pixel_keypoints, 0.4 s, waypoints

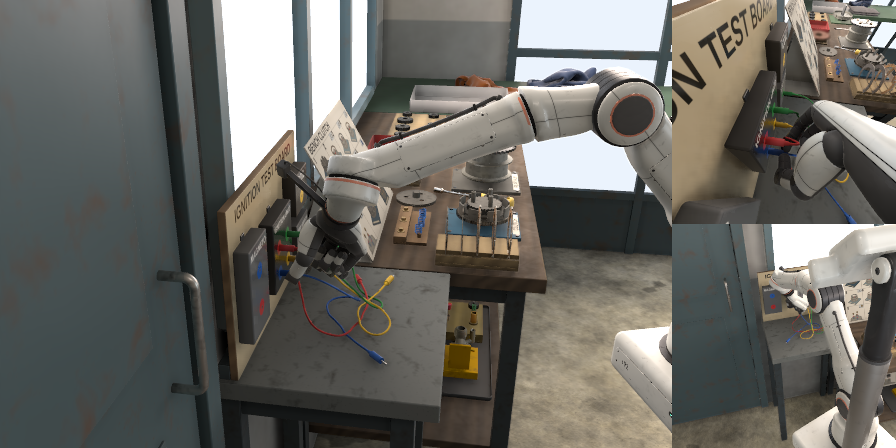R -76 104 1299, -50 80 33, 32 -17 93, 0, tips 23 54 154, 26 78 155, 9 64 89, -14 60 80, -31 59 72. Base. Camera 724, -1 -91 -41

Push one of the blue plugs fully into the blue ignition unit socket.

R490505499457584499460580499t503511495i502489495r499502500l501499501 B500500500
